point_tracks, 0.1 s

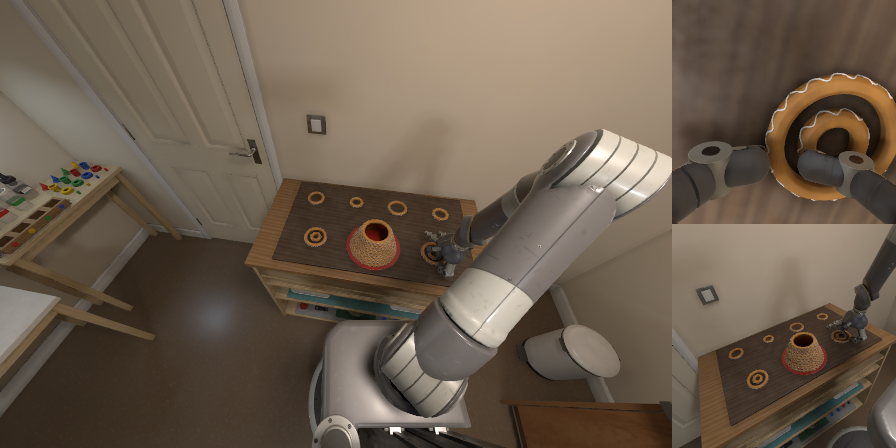R 430 153 936, 0 48 88, -1 -88 48, 18, tips 0 -22 158, 30 125 157, 0 20 160, -30 123 159. Base. Camera 872, 0 -61 -79
0: (450.8, 248.6, 0.831)
1: (438.9, 264.0, 0.927)
2: (436.8, 255.3, 0.945)
3: (0.000, -0.022, 0.158)
4: (0.030, 0.125, 0.157)
5: (0.000, 0.020, 0.160)
6: (-0.030, 0.123, 0.159)
base: (0.000, 0.000, 0.000)

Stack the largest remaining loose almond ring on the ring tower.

0: (449.4, 250.6, 0.838)
1: (437.8, 265.7, 0.934)
2: (435.7, 256.9, 0.953)
6: (-0.030, 0.125, 0.157)
